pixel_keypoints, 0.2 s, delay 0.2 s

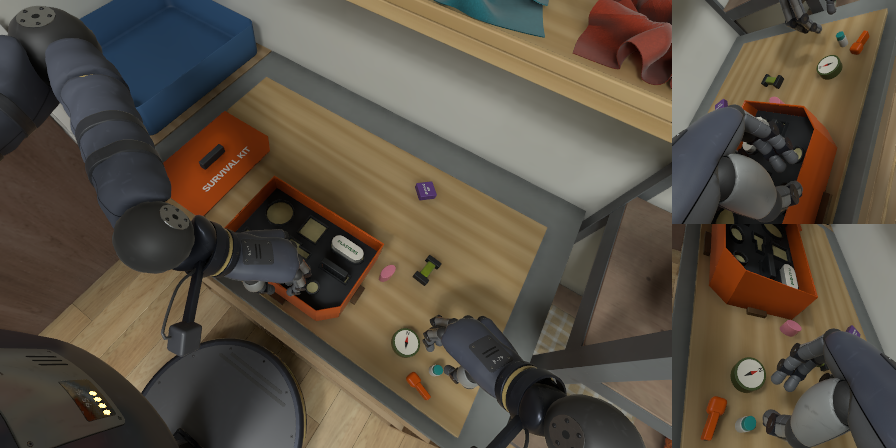R 164 203 511, -4 45 89, -42 -82 40, 26, tips 15 26 124, 24 66 125, 6 67 125, -10 41 65, -21 39 59. L -87 98 520, -4 46 89, -98 16 -13, 16, tips 14 -31 124, 24 -62 125, 6 -62 126, -10 -40 66, -21 -39 59. Base. Camera 642, 4 -46 -89

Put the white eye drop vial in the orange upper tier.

R637705558613734548600695544t500500500i500501500m500499500r500500501l500500501 L433551501431595500457588501t500500500i500500500m500500500r500500500l500500500 B500500500
